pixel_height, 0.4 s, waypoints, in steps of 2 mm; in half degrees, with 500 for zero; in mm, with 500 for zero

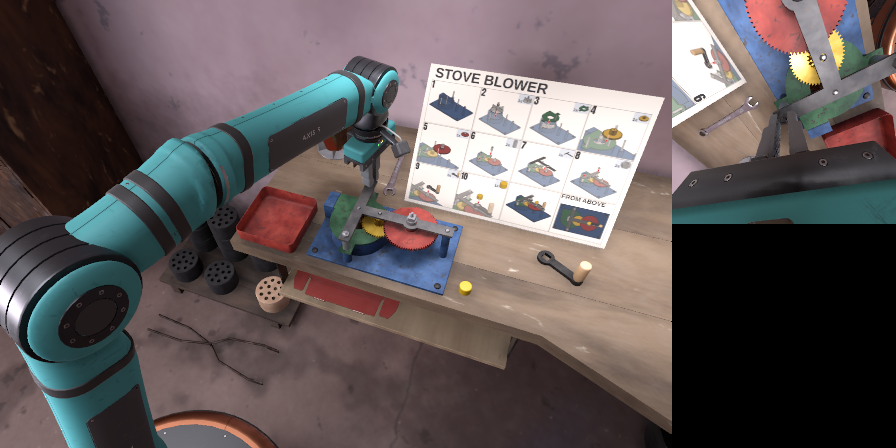R 23 676 672, 0 100 1, -61 1 -79, 12. Camera 1583, -6 77 63, 100 7 0

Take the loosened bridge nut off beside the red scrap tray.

R370176455500460500488
